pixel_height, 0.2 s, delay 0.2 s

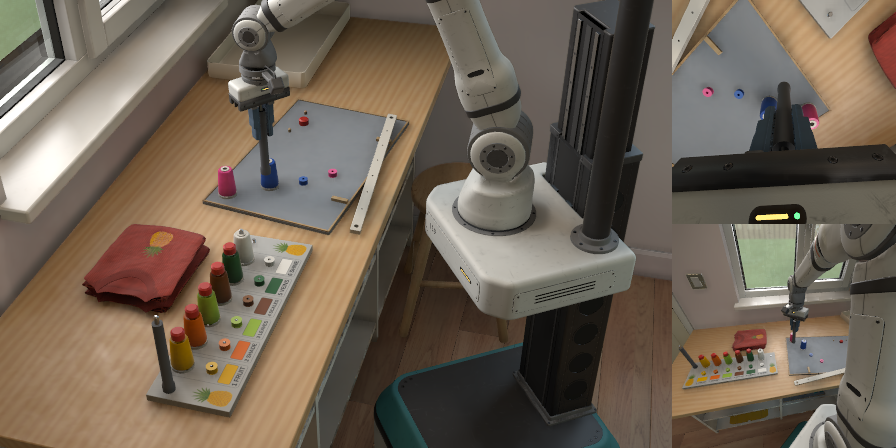R -169 982 1634, 0 100 1, -84 0 -54, 17. Base. Camera 1176, -1 60 80, 100 2 0

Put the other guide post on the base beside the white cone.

R257149180499464500496 B500500500
